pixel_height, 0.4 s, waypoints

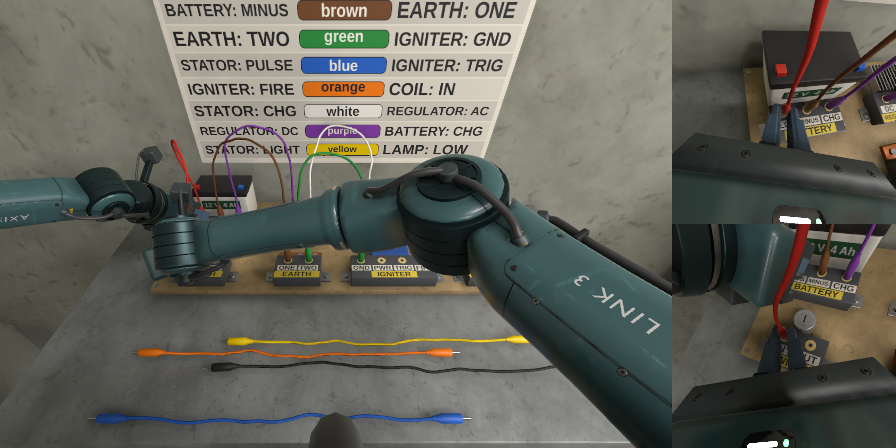R -255 411 398, -36 71 61, 86 0 51, 10. L -282 410 515, 24 71 67, 94 0 -33, 10. Base. Head 0 40. Camera 467, 0 64 76, 100 0 0

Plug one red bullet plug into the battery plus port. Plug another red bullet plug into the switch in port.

R192255057499500499510 L199213058500500500510 B500500500
